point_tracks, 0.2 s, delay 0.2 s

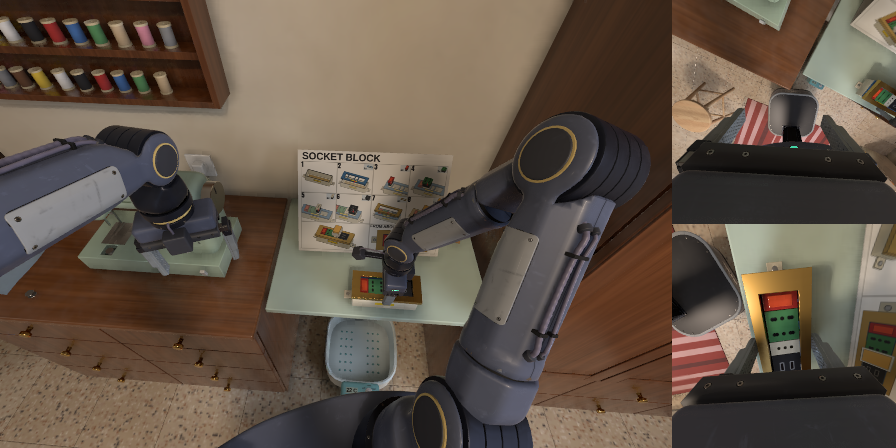R 131 159 781, -3 57 82, 9 -82 57, 75. L -243 63 541, 0 65 76, 96 -21 19, 110. Base. Camera 1548, 1 -65 -76
0: (394.8, 263.4, 0.682)
1: (386.0, 302.5, 0.754)
2: (385.7, 268.2, 0.808)
10: (171.6, 212.7, 0.449)
11: (236.1, 249.9, 0.553)
12: (160.0, 266.9, 0.529)
base: (0.000, 0.000, 0.000)

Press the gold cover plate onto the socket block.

0: (391.8, 260.3, 0.696)
1: (384.9, 300.2, 0.762)
2: (384.3, 270.8, 0.815)
10: (171.6, 212.8, 0.449)
11: (236.0, 249.9, 0.553)
12: (159.9, 266.9, 0.529)
